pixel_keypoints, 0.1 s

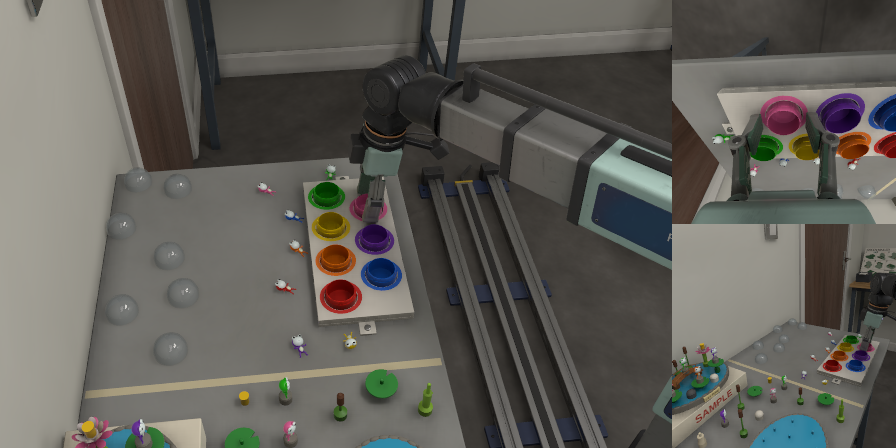R 53 -38 1191, -14 70 70, 10 71 -69, 56. Base. Camera 861, 0 -70 -72

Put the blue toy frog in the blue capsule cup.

R541375497526438497531485497 B500500500
